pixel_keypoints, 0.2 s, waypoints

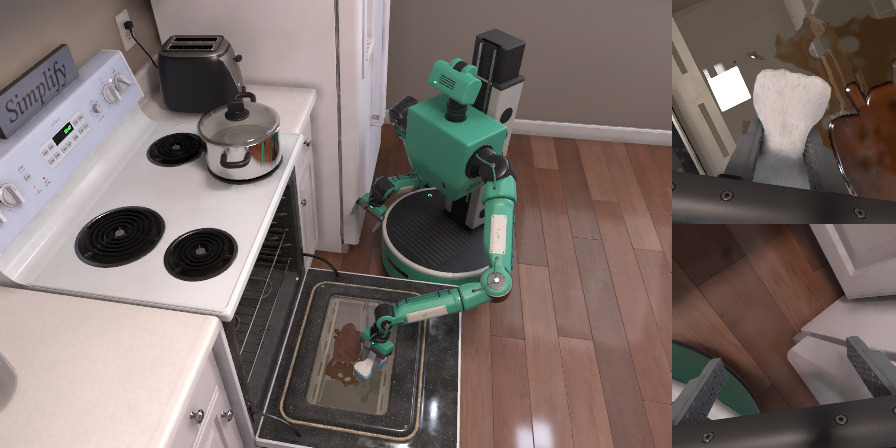R 120 -14 2290, -37 65 66, -78 -61 16, 110. L 117 487 1833, -23 85 47, -70 -47 53, 37. Camera 1898, -3 -73 -68

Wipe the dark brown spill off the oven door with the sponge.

R538466500538507500515480500 L538663506524695505534708508
